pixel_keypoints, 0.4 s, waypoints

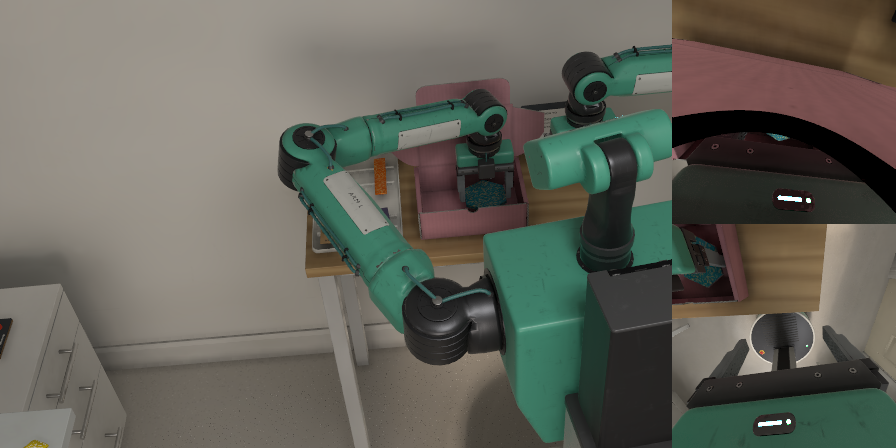R 457 -100 1713, 14 72 68, 98 -18 0, 110. L 309 -64 1905, 12 72 68, 99 -9 -9, 82. Base. Camera 1347, -13 -72 -69

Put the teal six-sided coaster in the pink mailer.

R746343500708428500777409500 L647402510671465510624472510 B500500500
